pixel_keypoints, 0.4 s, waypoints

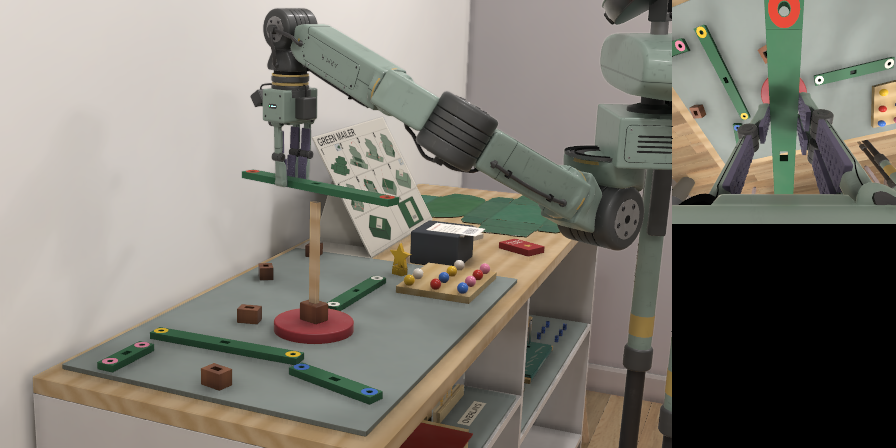R -80 -86 1652, -2 97 24, 66 -17 74, 29. Base. Camera 585, 2 -97 -24

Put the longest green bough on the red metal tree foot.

R453328502444434504461429500 B500500500
